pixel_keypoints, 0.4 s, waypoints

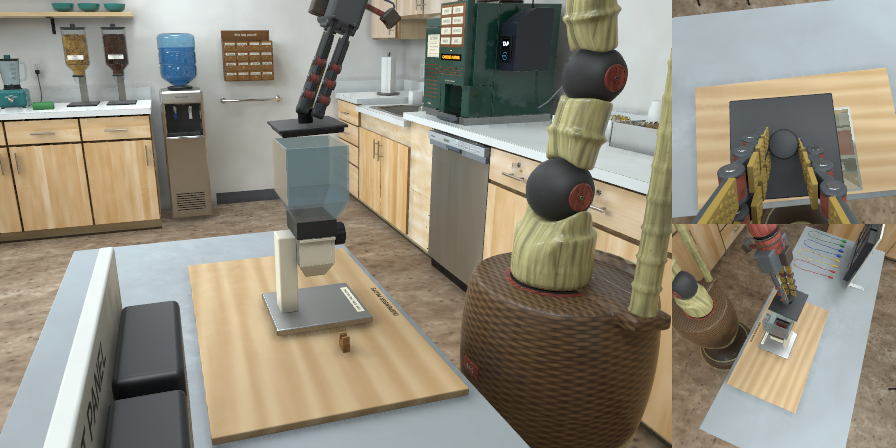R -41 -198 918, -33 92 21, -23 -29 93, 28. Camera 496, -1 -95 -31

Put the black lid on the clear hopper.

R497212537475318543470315531
